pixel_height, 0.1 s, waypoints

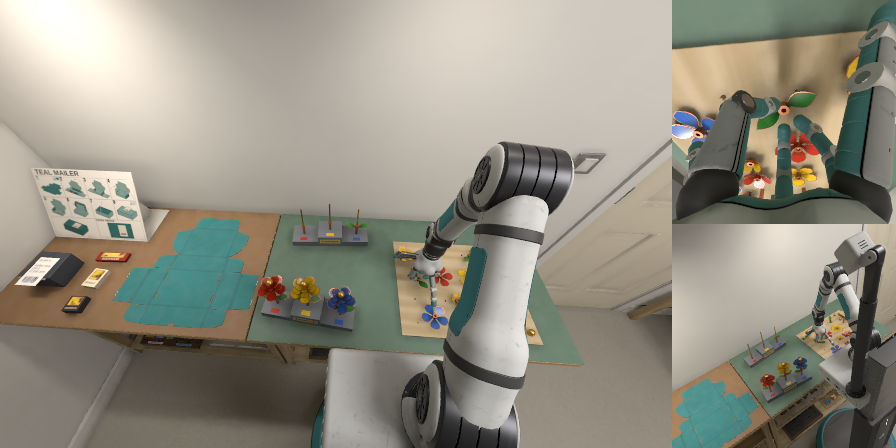R 318 853 465, 0 100 0, 89 0 46, 25, tips 0 -21 146, 110 -35 132, 12 17 146, -12 17 147, -112 -36 129. Base. Camera 894, 0 76 64, 100 0 0

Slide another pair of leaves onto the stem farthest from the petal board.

R418277025500499500499t500500500i503499497m500500500r500500500l500500500 B500500500
